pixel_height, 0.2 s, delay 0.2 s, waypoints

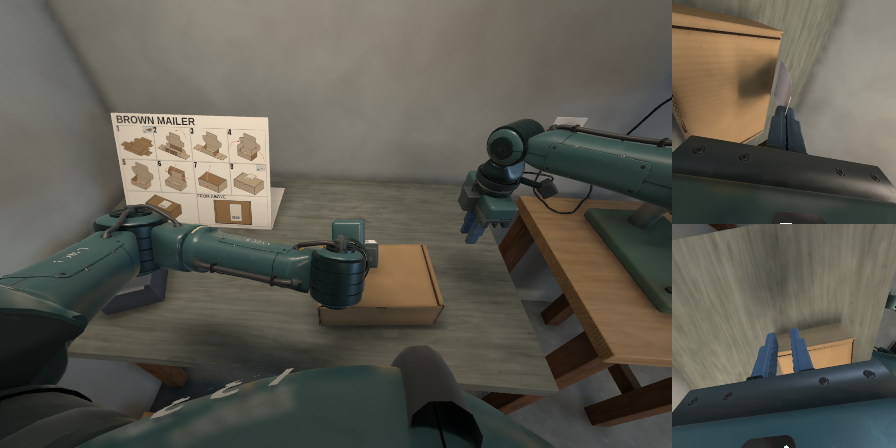R 279 432 392, 0 100 0, 2 0 -100, 18. L 38 410 345, 17 62 76, -2 -77 63, 0. Base. Head 15 46. Camera 588, 0 72 70, 100 0 0

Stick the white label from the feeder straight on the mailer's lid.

R468232157 L390243186498505499499 B500500500 E498500
